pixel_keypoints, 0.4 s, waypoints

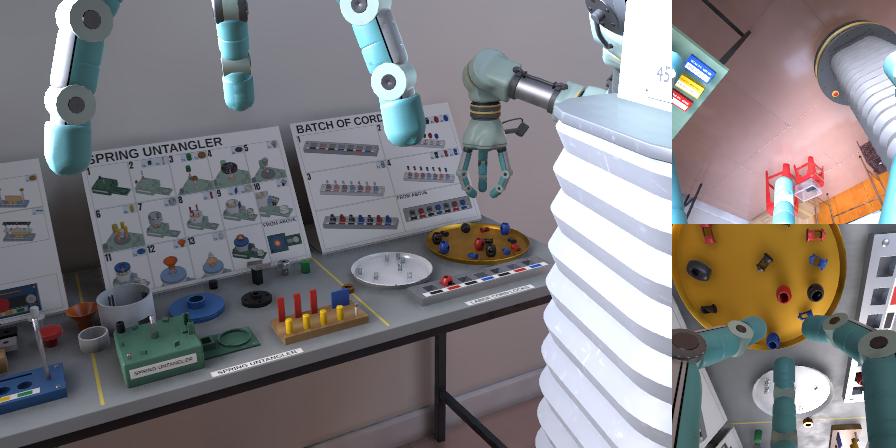R 306 -73 1355, 5 94 34, -17 34 -92, 31, tips 0 -23 147, 21 12 147, -20 12 147. L -47 -54 318, 5 94 34, -15 -33 93, 142, tips 0 82 147, 71 -41 147, -71 -41 147. Base. Camera 553, -5 -94 -34

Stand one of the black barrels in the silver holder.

R630391601628460598628473598t500500500i500500500m499501500 L376066501 B500500500
